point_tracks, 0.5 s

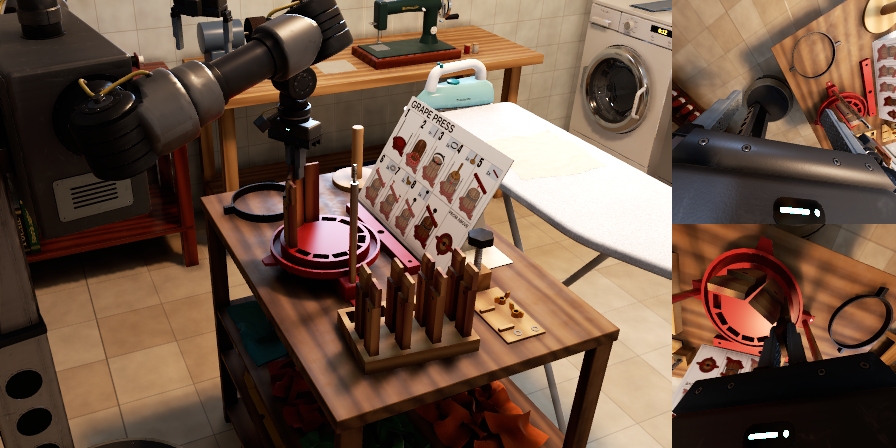R -87 -113 1544, -1 87 49, -81 -29 50, 10. L -302 -406 1628, -1 87 50, 96 15 -24, 110. Base. Camera 1681, 1 -87 -50
0: (293.7, 118.8, 1.485)
1: (300.4, 172.7, 1.537)
2: (289.5, 169.1, 1.552)
10: (198.3, -8.8, 1.568)
11: (229.0, 47.8, 1.612)
12: (177.1, 42.7, 1.644)
base: (0.000, 0.000, 0.000)

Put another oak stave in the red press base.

0: (293.9, 125.3, 1.492)
1: (303.5, 179.7, 1.540)
2: (286.8, 174.2, 1.563)
10: (198.5, -8.7, 1.568)
11: (229.1, 47.9, 1.612)
12: (177.2, 42.7, 1.644)
